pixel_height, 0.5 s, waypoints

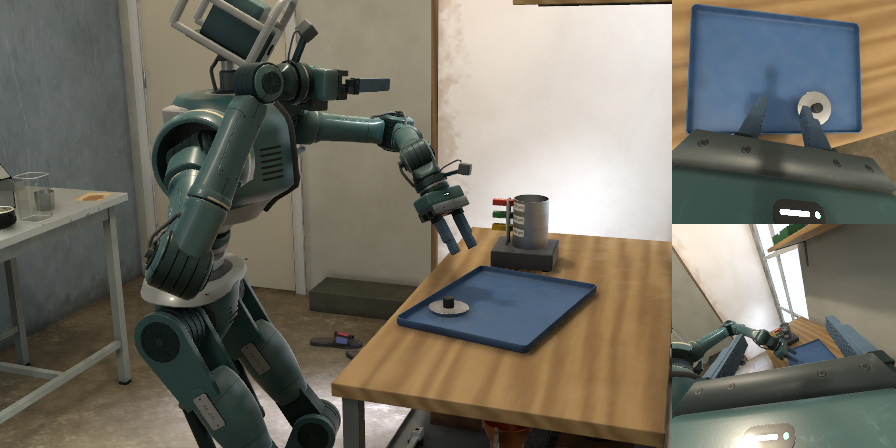R 32 146 1459, 74 7 67, 67 4 -74, 110. L 245 508 1691, 40 82 -40, -71 0 -70, 46. Base. Camera 626, -1 26 97, 100 3 0

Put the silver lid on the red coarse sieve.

R357080480 L440277069500494501500
